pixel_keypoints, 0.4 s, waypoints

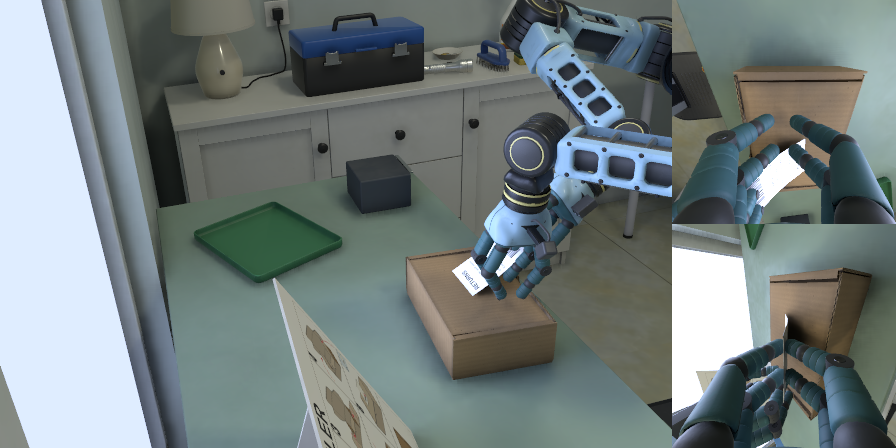R 270 24 1072, -77 64 9, 59 64 50, 0, tips 18 -4 131, 19 7 130, -19 7 130, -19 -5 131. L 243 83 1006, -5 83 56, -98 6 -18, 15, tips 19 13 131, 19 -18 133, -19 -13 131, -19 13 131. Base. Camera 661, -6 -88 -46

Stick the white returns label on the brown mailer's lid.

R718446483649512487657528489t500509495i500489494m500489494r500514493 L641469482617577484638574483t500499500i500504498m500500500r500500500 B500500500
